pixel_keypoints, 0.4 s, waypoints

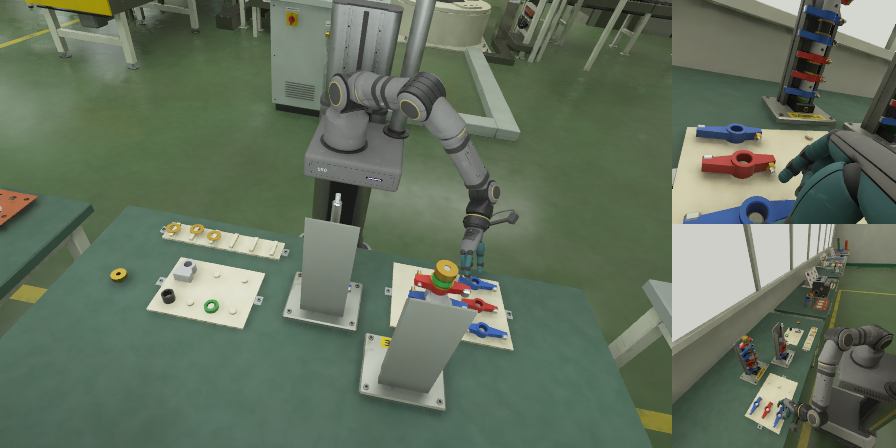R 352 126 930, 16 96 21, -74 26 -61, 27, tips 13 12 104, 12 67 105, 5 36 62. Base. Camera 721, 10 -74 -66

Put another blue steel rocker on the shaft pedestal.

R632518513642579515630590510t500500500i500500500m500500500
